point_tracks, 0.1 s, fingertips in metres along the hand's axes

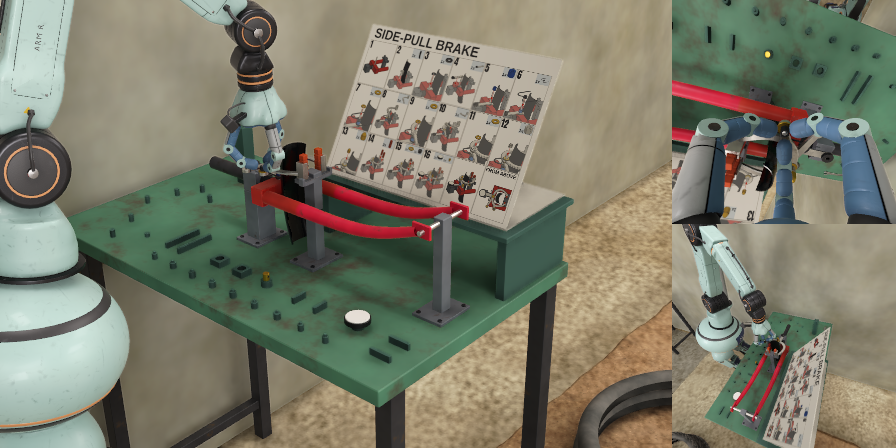R -126 -98 1682, 5 89 46, -54 -36 76, 16, tips 0 -17 132, 14 8 132, -14 8 133. Base. Camera 826, -3 -90 -43
0: (256.4, 101.7, 1.627)
1: (267.7, 170.2, 1.668)
2: (257.5, 163.6, 1.696)
3 thumb: (0.000, -0.017, 0.132)
4 index: (0.014, 0.008, 0.132)
5 middle: (-0.014, 0.008, 0.133)
base: (0.000, 0.000, 0.000)

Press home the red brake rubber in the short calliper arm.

0: (260.1, 91.5, 1.619)
1: (272.2, 160.7, 1.660)
2: (258.6, 154.1, 1.688)
3 thumb: (0.000, -0.019, 0.132)
4 index: (0.016, 0.009, 0.132)
5 middle: (-0.016, 0.009, 0.133)
